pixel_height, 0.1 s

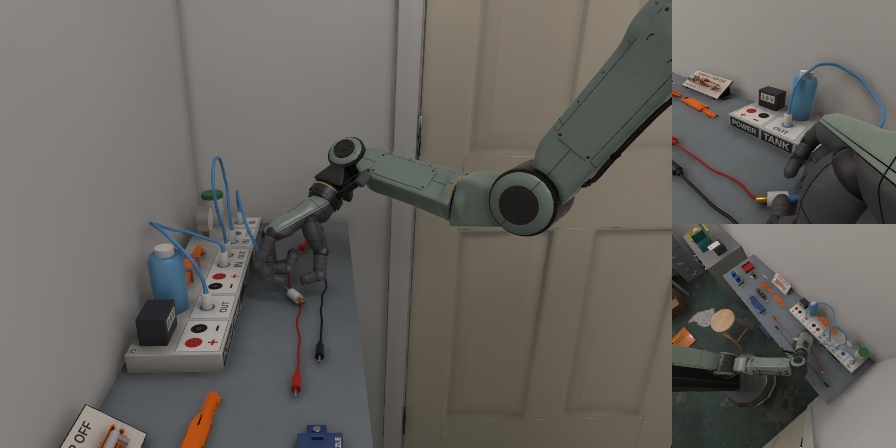R -75 441 813, 5 86 -50, -96 -10 -26, 11, tips 23 35 128, 23 79 130, 8 53 89, -13 48 80. Base. Camera 467, 0 37 93, 100 0 0

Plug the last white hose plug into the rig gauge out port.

R293284030497487497501t500500500i500500500m500500500r500500500 B500500500
